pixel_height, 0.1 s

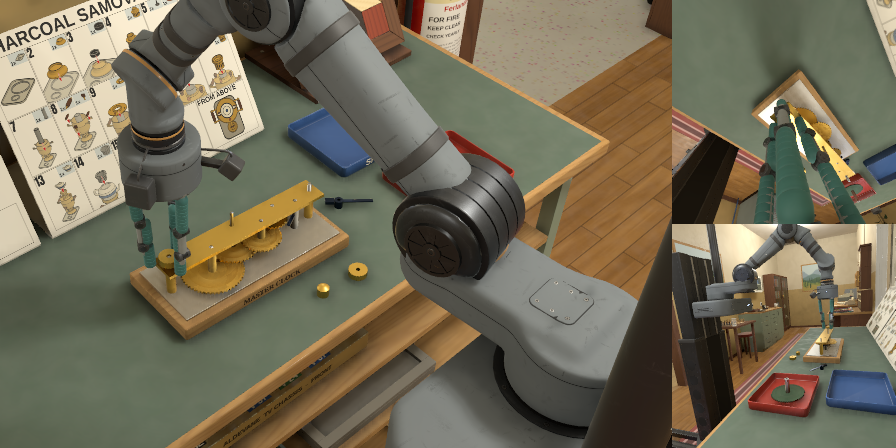R -176 918 927, 0 100 0, -69 -1 72, 35. Base. Camera 1017, 4 67 74, 100 -5 0

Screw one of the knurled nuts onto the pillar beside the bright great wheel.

R168254099500441500500 B500500500
